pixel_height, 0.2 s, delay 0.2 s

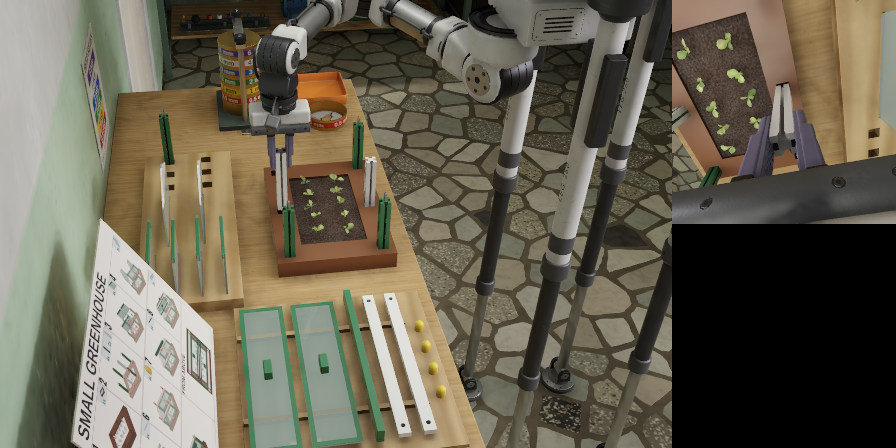R -97 854 1315, -1 100 0, -99 -1 -15, 20. Base. Camera 1013, 1 61 79, 100 -1 0

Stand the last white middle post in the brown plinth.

R280167142500501500480 B500500500
